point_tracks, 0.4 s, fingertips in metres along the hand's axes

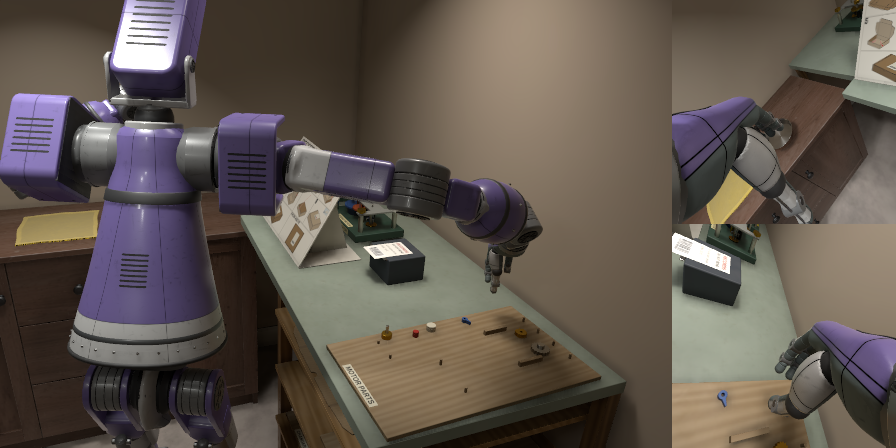R 362 134 1269, -4 92 39, 18 -38 91, 30, tips 15 24 124, 24 69 126, 6 69 125, -10 40 66. L -508 -162 1541, -4 92 39, -3 39 -92, 96, tips 15 12 123, 21 -106 124, 4 -106 125, -13 -107 122. Base. Camera 725, 4 -92 -39
0: (500.3, 233.9, 1.221)
1: (493.0, 286.6, 1.246)
2: (491.2, 276.3, 1.291)
3 thumb: (0.015, 0.024, 0.124)
4 index: (0.024, 0.069, 0.126)
5 middle: (0.006, 0.069, 0.125)
6 ring: (-0.010, 0.040, 0.066)
10: (149.4, 122.7, 1.494)
11: (146.2, 171.5, 1.488)
12: (159.9, 159.2, 1.595)
13 thumb: (0.015, 0.012, 0.123)
14 index: (0.021, -0.106, 0.124)
15 middle: (0.004, -0.106, 0.125)
16 ring: (-0.013, -0.107, 0.122)
base: (0.000, 0.000, 0.000)

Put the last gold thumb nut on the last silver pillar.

0: (523.3, 255.7, 1.197)
1: (512.3, 308.4, 1.224)
2: (515.5, 298.2, 1.266)
5 middle: (0.005, 0.069, 0.125)
6 ring: (-0.010, 0.041, 0.065)
10: (149.5, 122.7, 1.494)
11: (146.3, 171.5, 1.488)
12: (160.0, 159.2, 1.595)
